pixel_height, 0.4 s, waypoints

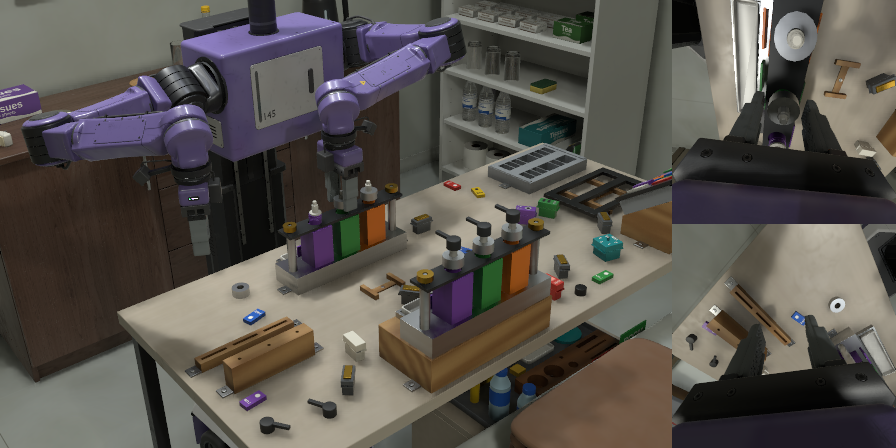R -275 725 1313, 0 100 0, -14 0 99, 50. L -23 769 1542, 0 100 0, 57 0 -82, 47. Base. Camera 926, -2 47 88, 100 5 0

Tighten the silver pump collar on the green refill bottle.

R201239201 L341198157500389500500 B500500500
